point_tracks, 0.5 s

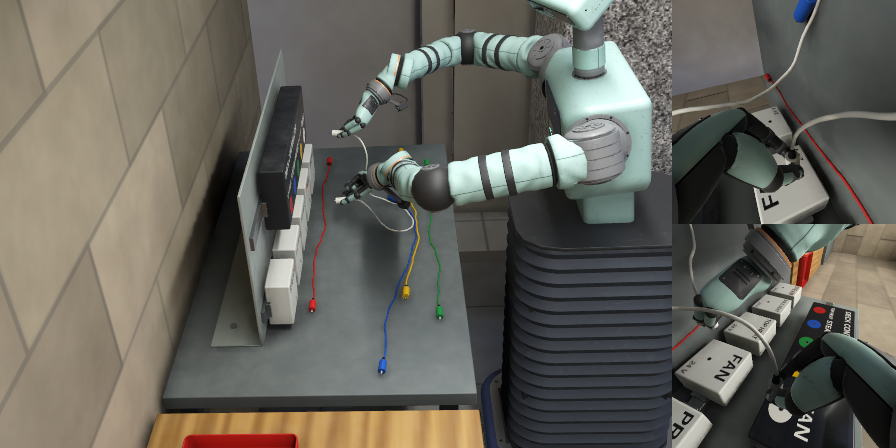R 14 -223 2006, -74 48 48, -18 55 -81, 2, tips 13 29 104, 13 50 105, 5 38 53. L 19 -62 2031, -74 59 31, 7 54 -84, 3, tips 13 -29 104, 13 -50 105, 5 -38 53. Base. Camera 1117, -7 -84 -54
0: (378.4, 104.4, 1.948)
1: (341.5, 129.3, 2.015)
2: (340.0, 133.4, 1.997)
3: (0.013, 0.029, 0.104)
4: (0.013, 0.050, 0.105)
5: (0.005, 0.038, 0.053)
10: (379.8, 167.7, 1.994)
11: (343.2, 200.1, 2.022)
12: (342.5, 195.4, 2.041)
13: (0.013, -0.029, 0.104)
14: (0.013, -0.050, 0.105)
15: (0.005, -0.038, 0.053)
base: (0.000, 0.000, 0.000)

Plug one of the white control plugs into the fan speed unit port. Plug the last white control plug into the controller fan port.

0: (368.5, 103.3, 1.946)
1: (330.9, 130.8, 2.002)
2: (330.4, 134.6, 1.985)
3: (0.016, 0.055, 0.091)
4: (0.019, 0.024, 0.091)
5: (0.005, 0.037, 0.054)
10: (370.3, 169.6, 2.010)
11: (333.6, 199.1, 2.049)
12: (334.0, 194.9, 2.066)
13: (0.016, -0.054, 0.093)
14: (0.018, -0.026, 0.094)
15: (0.005, -0.038, 0.052)
